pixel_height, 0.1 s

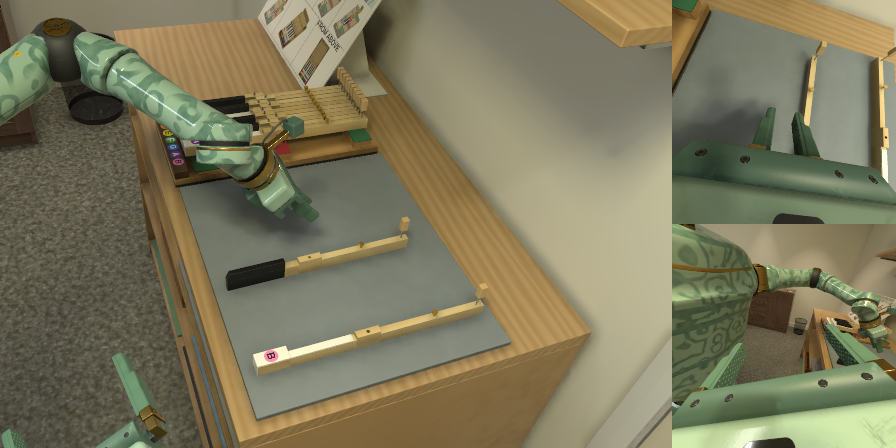R -198 573 322, -52 7 85, 77 -38 50, 110. L 23 713 781, 60 76 25, 39 0 -92, 24. Base. Camera 814, 7 69 72, 99 -10 0

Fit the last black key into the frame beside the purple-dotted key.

R070404241 L313228089499499501500 B500500500
